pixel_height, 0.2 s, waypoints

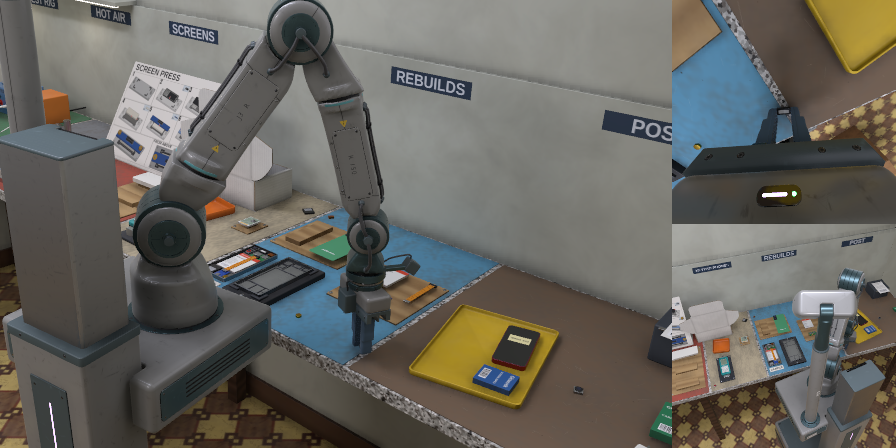R 73 749 1174, 0 100 -1, 42 -1 -91, 19. Base. Camera 771, 1 40 92, 100 -3 0

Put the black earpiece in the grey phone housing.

R349309061500500500496 B500500500
